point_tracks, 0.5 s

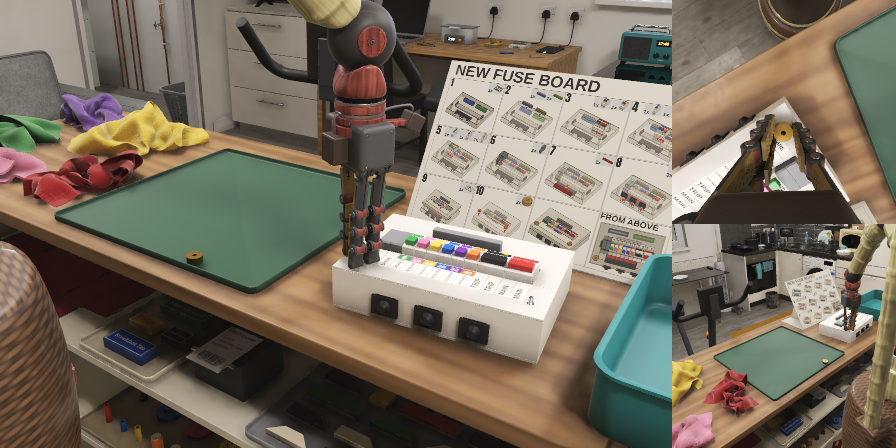R 29 30 880, -1 91 42, -50 -36 78, 23. Base. Camera 480, 0 -91 -42
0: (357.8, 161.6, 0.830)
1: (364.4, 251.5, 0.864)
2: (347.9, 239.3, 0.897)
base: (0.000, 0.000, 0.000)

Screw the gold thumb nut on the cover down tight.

0: (357.2, 161.3, 0.831)
1: (366.8, 253.4, 0.858)
2: (344.4, 236.9, 0.903)
